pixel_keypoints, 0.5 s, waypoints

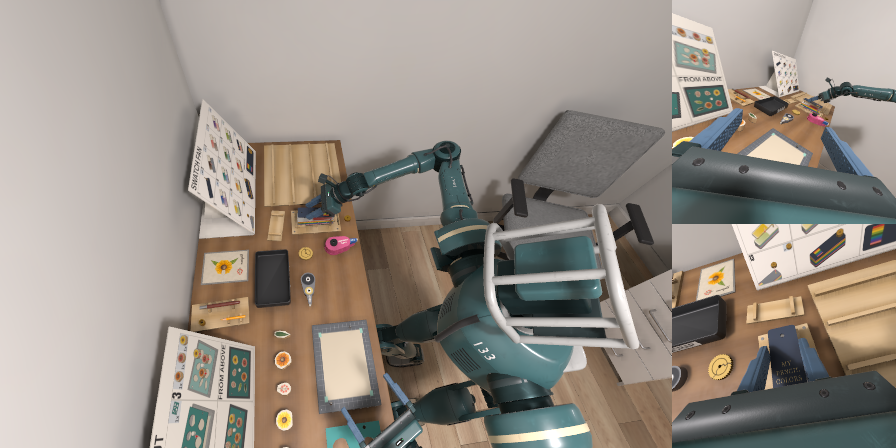R -93 -48 1146, -78 39 49, -7 -83 55, 41. L 71 391 732, -57 -67 48, 82 -49 29, 110. Base. Camera 1004, 7 -55 -83

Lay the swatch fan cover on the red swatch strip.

R501456505475487505474471499 L565833500 B500500500
